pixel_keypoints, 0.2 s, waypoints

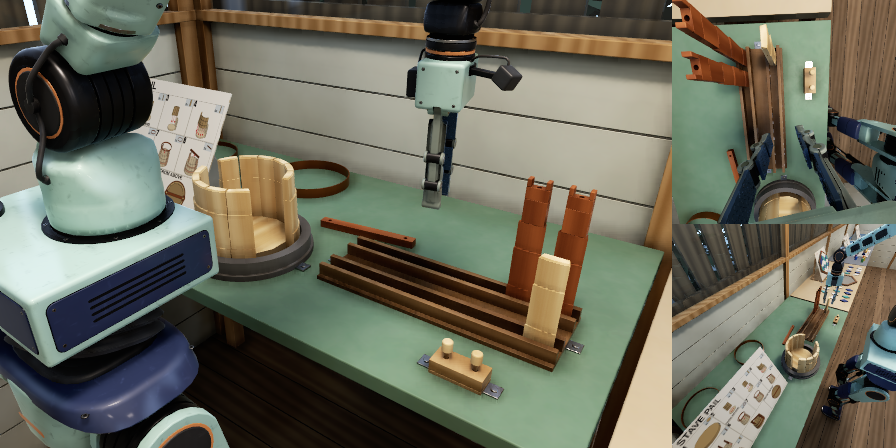R 146 -54 783, 0 89 45, -40 41 -82, 42. Base. Camera 545, -1 -89 -45

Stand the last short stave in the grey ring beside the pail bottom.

R655330465650445467639469468 B500500500
